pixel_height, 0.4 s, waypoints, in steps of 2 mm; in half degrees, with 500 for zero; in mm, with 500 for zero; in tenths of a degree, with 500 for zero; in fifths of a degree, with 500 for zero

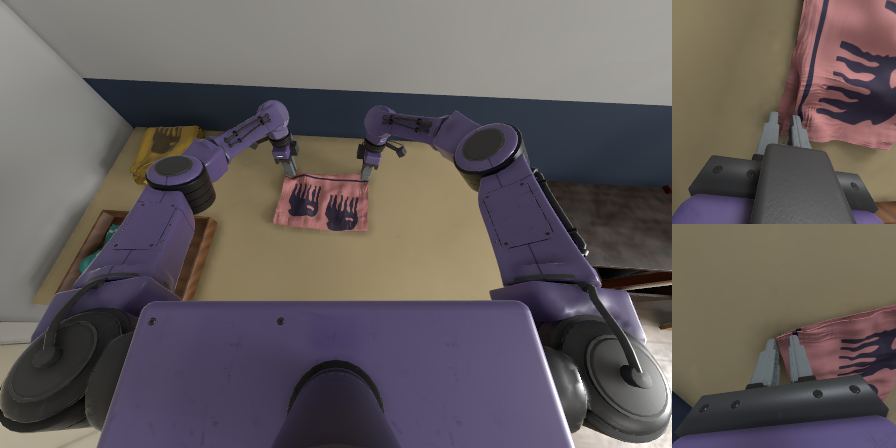R 104 662 494, -11 99 -11, -8 -12 -99, 18. L -162 664 512, 9 99 -13, -7 -12 -99, 18. Base. Head 0 66. Camera 1486, 0 91 41, 100 0 0

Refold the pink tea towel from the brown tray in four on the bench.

R365167421509500500504 L282163420510500499504 B500500500
